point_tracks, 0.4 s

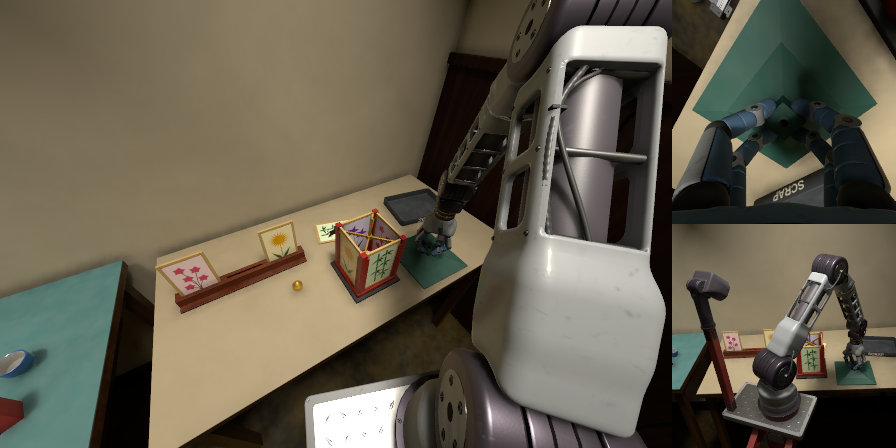R 321 81 771, 0 73 68, -95 -22 23, 15, tips 19 -15 145, 18 16 145, -18 15 145, -18 -16 146. Base. Head -9 43. Camera 1402, 0 -73 -69
0: (439.4, 221.0, 0.689)
1: (433.6, 247.9, 0.767)
2: (422.9, 245.4, 0.775)
3: (0.019, -0.015, 0.145)
4: (0.018, 0.016, 0.145)
5: (-0.018, 0.015, 0.145)
6: (-0.018, -0.016, 0.146)
base: (0.000, 0.000, 0.000)
head: (-0.164, 0.755)

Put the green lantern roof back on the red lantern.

0: (441.1, 217.1, 0.678)
1: (432.8, 244.2, 0.757)
2: (426.5, 242.8, 0.762)
3: (0.018, -0.001, 0.138)
4: (0.018, -0.008, 0.133)
5: (-0.018, -0.008, 0.134)
6: (-0.018, 0.010, 0.133)
